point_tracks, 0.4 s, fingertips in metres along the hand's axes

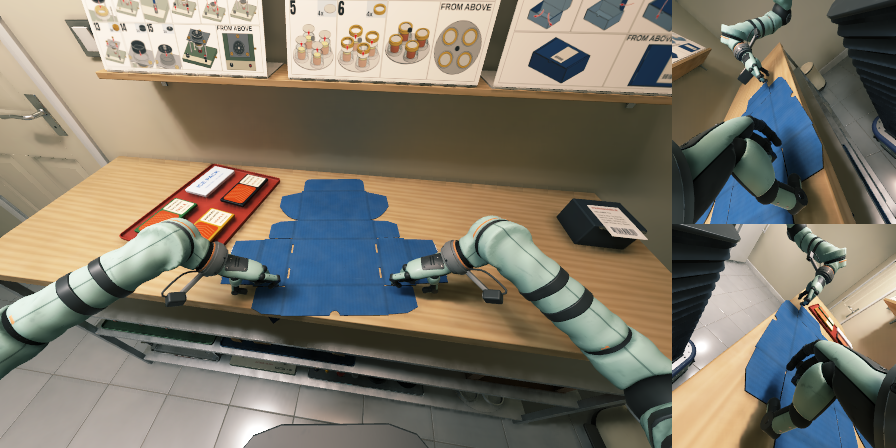R 164 144 536, -6 69 72, -98 -16 7, 28, tips 13 11 91, 13 67 92, 5 37 62. L -168 146 533, 6 69 72, -98 17 -8, 28, tips 13 -11 90, 13 -67 91, 6 -37 62. Base. Head 0 39. Camera 512, 0 -70 -72
0: (428.0, 256.0, 0.450)
1: (420.8, 290.5, 0.534)
2: (398.6, 286.5, 0.538)
3 thumb: (0.013, 0.011, 0.091)
4 index: (0.013, 0.067, 0.092)
5 middle: (0.005, 0.037, 0.062)
10: (239.3, 257.6, 0.447)
11: (247.0, 291.9, 0.531)
12: (269.2, 287.6, 0.535)
13 thumb: (0.013, -0.011, 0.090)
14 index: (0.013, -0.067, 0.091)
15 middle: (0.006, -0.037, 0.062)
base: (0.000, 0.000, 0.000)
head: (-0.007, 0.673)

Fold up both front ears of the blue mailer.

0: (424.0, 263.7, 0.469)
1: (417.7, 295.5, 0.554)
2: (396.2, 291.5, 0.558)
3 thumb: (0.013, 0.011, 0.090)
4 index: (0.013, 0.067, 0.091)
10: (243.3, 264.8, 0.466)
11: (250.1, 296.8, 0.551)
12: (271.5, 292.6, 0.555)
head: (-0.007, 0.674)
